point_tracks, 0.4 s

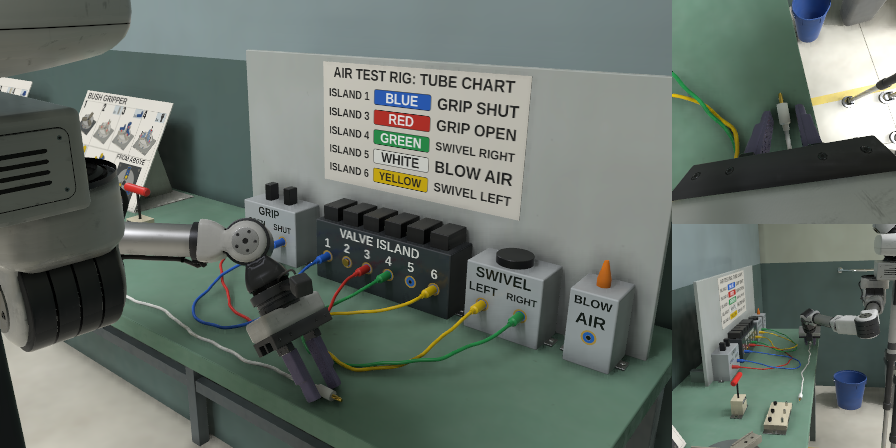R -20 223 905, 46 88 -11, -65 25 -71, 32. Base. Camera 521, -1 -95 -33
0: (281.0, 307.0, 0.918)
1: (332.8, 376.7, 0.923)
2: (307.6, 393.0, 0.886)
base: (0.000, 0.000, 0.000)

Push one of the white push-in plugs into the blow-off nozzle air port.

0: (281.2, 306.6, 0.918)
1: (325.4, 381.2, 0.913)
2: (315.6, 387.5, 0.898)
